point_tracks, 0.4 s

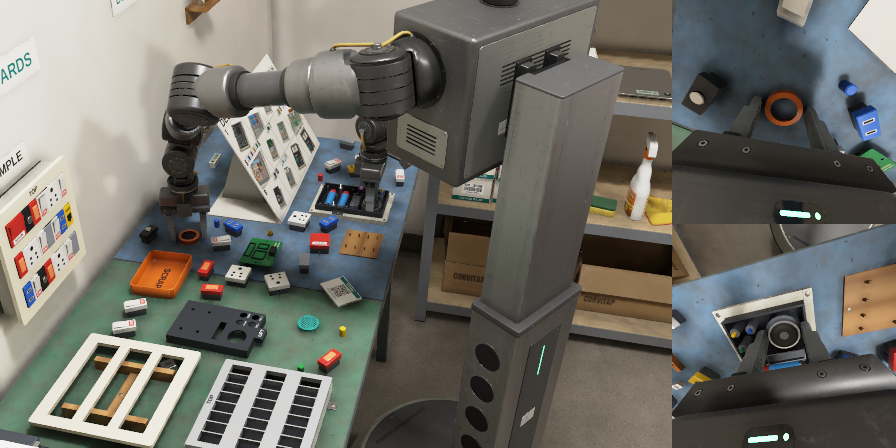R 89 -58 1874, -2 82 57, -22 55 -81, 46. L -349 23 1783, -2 82 57, 99 -6 11, 60. Base. Camera 1045, 2 -83 -56
0: (373.1, 157.6, 1.806)
1: (373.3, 192.9, 1.901)
2: (368.4, 206.8, 1.847)
10: (183.0, 189.8, 1.715)
11: (204.9, 231.9, 1.787)
12: (170.7, 233.8, 1.779)
base: (0.000, 0.000, 0.000)

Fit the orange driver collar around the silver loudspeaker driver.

0: (373.0, 157.9, 1.807)
1: (373.2, 193.0, 1.901)
2: (368.3, 207.0, 1.848)
10: (182.9, 189.9, 1.715)
11: (200.5, 232.2, 1.787)
12: (175.0, 233.6, 1.780)
